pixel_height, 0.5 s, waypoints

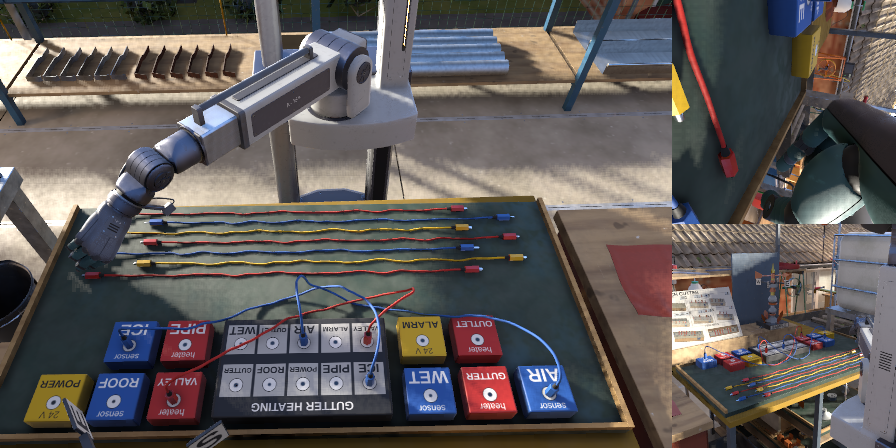R -506 768 554, -79 61 -2, 4 3 -100, 7, tips 15 29 122, 15 66 123, 6 36 87, -8 32 78, -18 32 70. Base. Camera 849, 0 77 64, 100 0 0

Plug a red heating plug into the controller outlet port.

R095273027500502500501t500501500i500500500m500500499r500500499l500500501 B500500500
